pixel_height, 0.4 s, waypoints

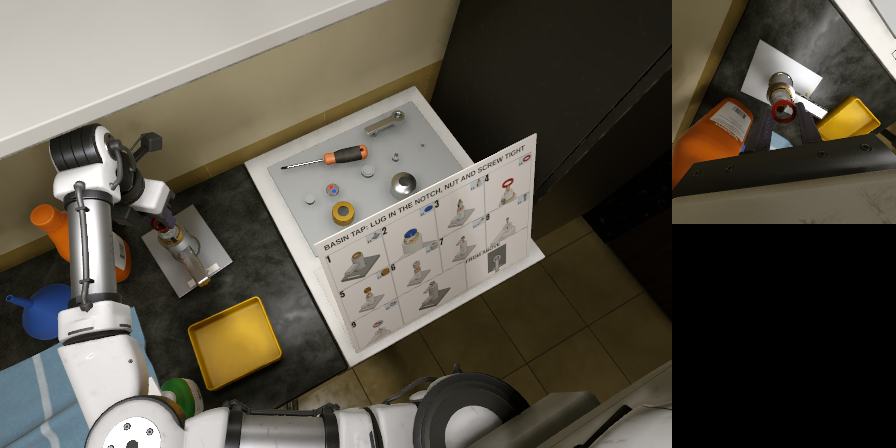R -327 697 300, 3 100 0, 98 -3 -19, 33. Base. Camera 871, -1 92 38, 100 1 0

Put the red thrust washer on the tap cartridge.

R158223156500500501468 B500500500
